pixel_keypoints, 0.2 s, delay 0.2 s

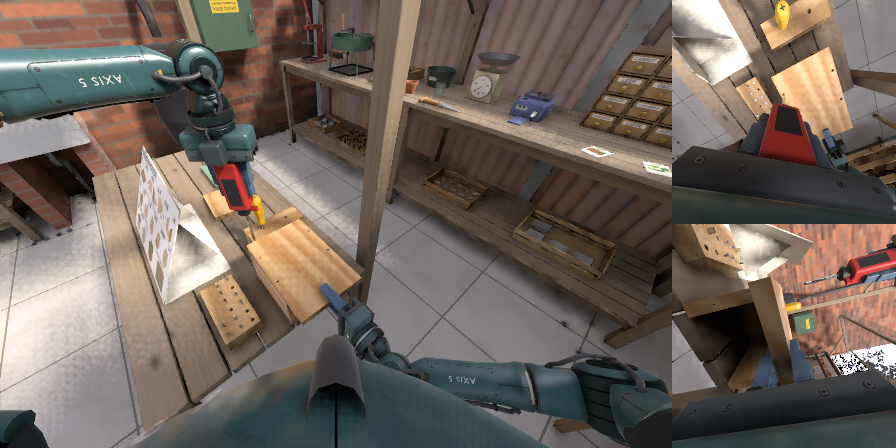R -24 158 560, -63 -54 56, 0 -72 -70, 18. L -198 -70 486, 1 72 69, 100 0 -1, 42. Base. Head 0 44. Camera 633, 0 -72 -70

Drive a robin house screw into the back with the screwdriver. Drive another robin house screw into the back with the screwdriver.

R524661498489604489489597511 L379365504412451504387451504 B500500500
